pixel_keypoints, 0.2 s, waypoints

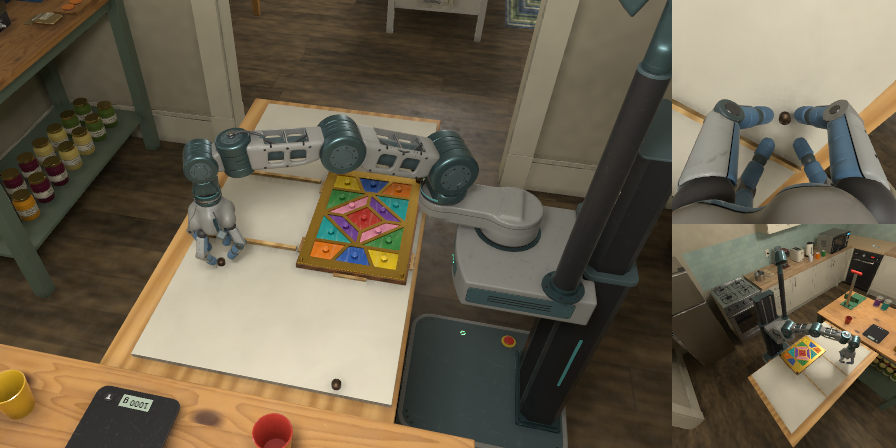R -274 59 1350, 0 72 70, -93 -26 27, 44, tips 0 -31 157, 31 0 158, 0 31 157, -32 0 157. Base. Camera 1894, 0 -72 -70

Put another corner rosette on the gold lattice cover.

R375486507393546508374537505t500509500i495500500m500495500r510500500 B500500500
